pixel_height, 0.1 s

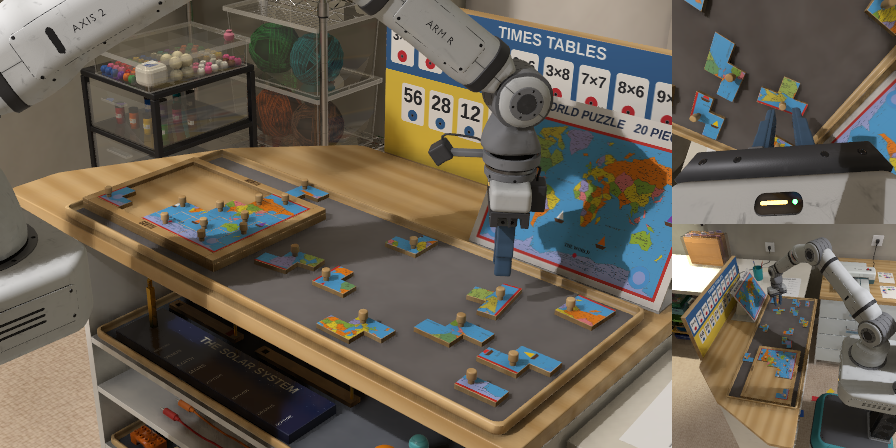R 211 599 1116, -1 100 0, 11 0 99, 22. Base. Camera 667, 0 44 90, 100 0 0

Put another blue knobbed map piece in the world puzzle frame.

R502271053 B500500500
